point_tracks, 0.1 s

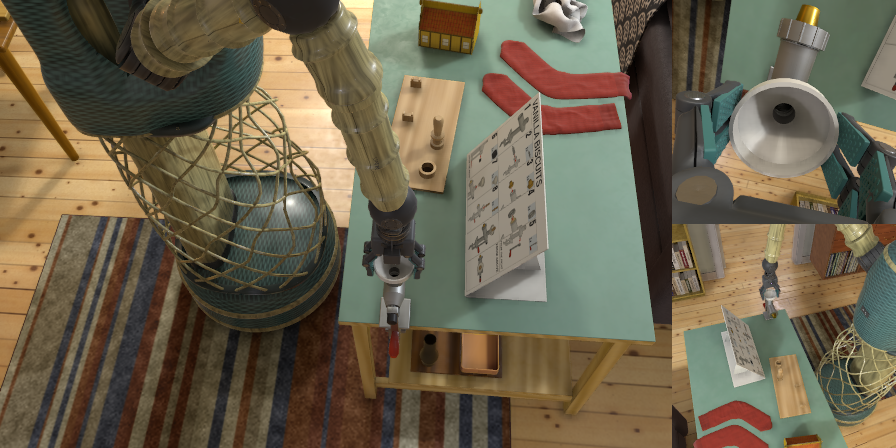R 119 83 1420, 8 51 86, 99 5 -13, 82. Base. Camera 1489, -9 -50 -86
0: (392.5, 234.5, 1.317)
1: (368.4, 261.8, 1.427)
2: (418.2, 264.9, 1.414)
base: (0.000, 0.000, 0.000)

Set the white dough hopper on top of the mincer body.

0: (392.5, 234.8, 1.317)
1: (365.1, 261.9, 1.428)
2: (421.7, 265.4, 1.413)
